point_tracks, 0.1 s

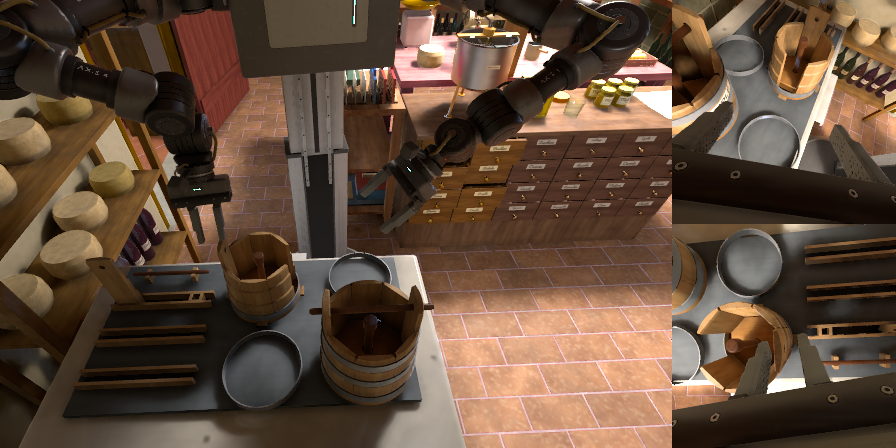R -259 24 754, 8 93 37, -98 14 -14, 31. L 85 -33 774, -72 62 29, -30 -66 69, 110. Base. Camera 774, -1 -71 -70
0: (197.4, 178.4, 0.710)
1: (222.8, 232.7, 0.758)
2: (197.7, 236.3, 0.751)
10: (419.2, 169.9, 0.739)
11: (364.0, 189.2, 0.819)
12: (386.7, 228.0, 0.730)
base: (0.000, 0.000, 0.000)

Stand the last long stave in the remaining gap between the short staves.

0: (187.0, 180.6, 0.692)
1: (217.5, 231.9, 0.753)
2: (192.3, 238.4, 0.741)
10: (419.1, 170.0, 0.739)
11: (363.9, 189.3, 0.819)
12: (386.6, 228.1, 0.729)
base: (0.000, 0.000, -0.001)
